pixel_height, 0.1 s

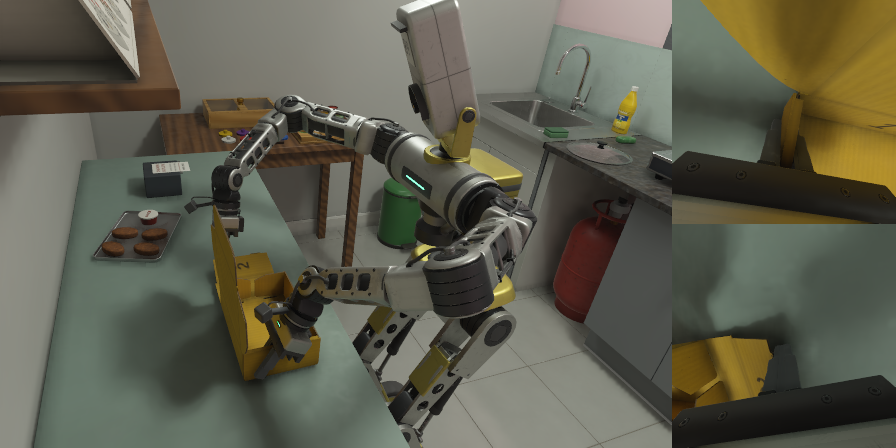R -236 714 1032, -2 94 -34, -36 31 88, 0. L -94 715 677, -49 85 -19, -38 -1 93, 9. Base. Camera 742, 4 49 87, 100 -7 0

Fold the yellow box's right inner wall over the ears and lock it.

R223255051499502506500 L260373013500500500491 B500500500
